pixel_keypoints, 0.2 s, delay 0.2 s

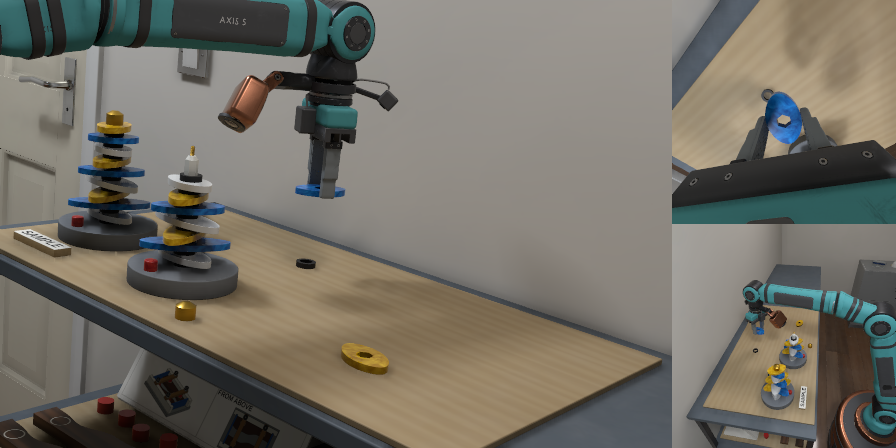R -22 -55 1407, -11 97 23, 35 26 -90, 45. Base. Camera 417, 11 -97 -23

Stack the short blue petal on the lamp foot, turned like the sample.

R446233451432358450443367455
